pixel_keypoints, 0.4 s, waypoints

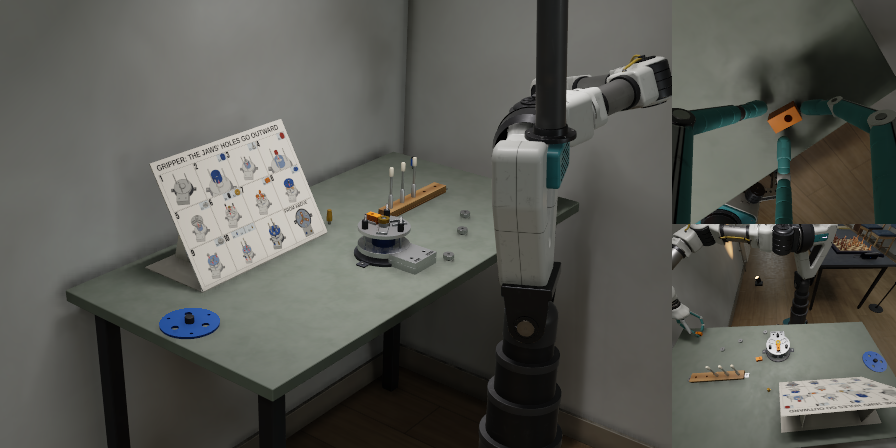R 527 -62 2698, -1 92 40, 95 14 -30, 40, tips 0 -27 200, 23 13 199, -22 13 200. Base. Camera 1043, 1 -92 -40

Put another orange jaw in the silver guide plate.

R704401501690463500710468501t500504501i496497500m503498501 B500500500
